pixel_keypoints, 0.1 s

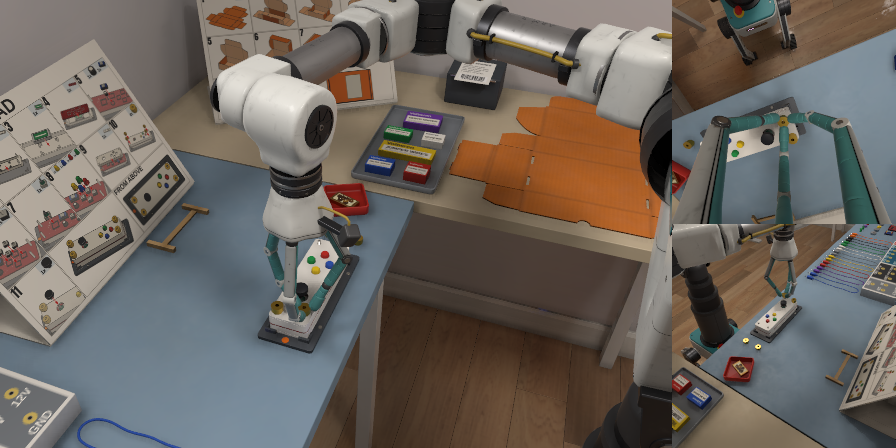R -45 113 842, 0 78 62, -95 20 -25, 12, tips 0 -14 198, 10 7 198, -10 6 198. Base. Camera 1470, 1 -78 -62

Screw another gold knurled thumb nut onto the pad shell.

R462524501471622499457627503t500508497i491495496m508493497 B500500500
